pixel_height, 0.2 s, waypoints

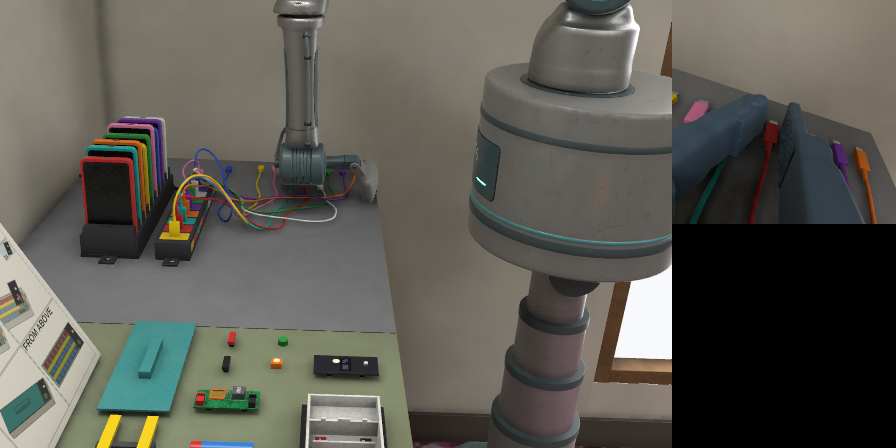R -31 516 1483, 3 31 95, 100 -7 -1, 16. Base. Camera 539, 2 40 91, 100 -4 0

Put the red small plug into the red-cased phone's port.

R309160024498500496501
